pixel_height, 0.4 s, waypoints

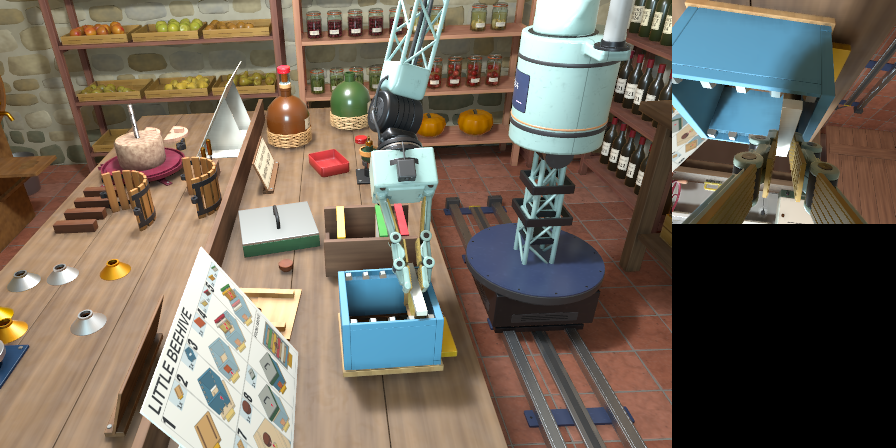R 116 561 760, 4 62 -79, 100 0 4, 16. Base. Camera 706, -2 50 86, 100 4 0

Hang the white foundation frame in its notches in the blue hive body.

R413283131501500500494 B500501500
